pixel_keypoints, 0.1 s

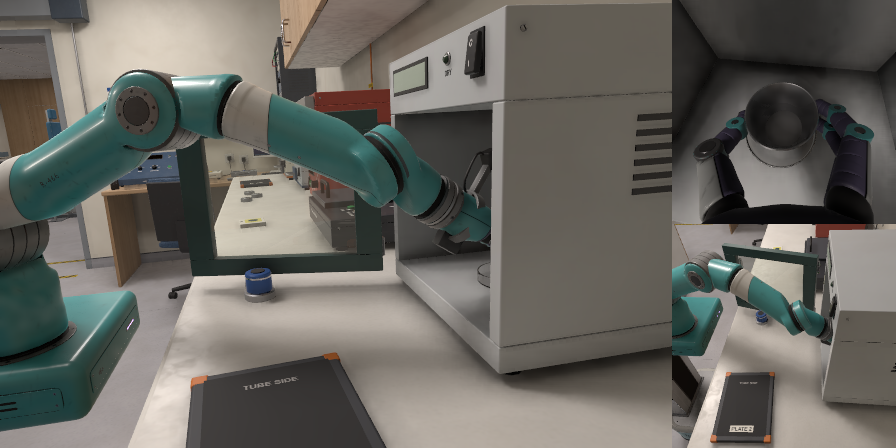R 233 34 584, 82 43 39, 35 17 -92, 60, tips 0 -40 122, 10 36 124, -10 34 123. Camera 251, -6 -98 -21

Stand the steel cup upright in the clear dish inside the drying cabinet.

R612476500655527505703549494t500496500i500504500m500505500
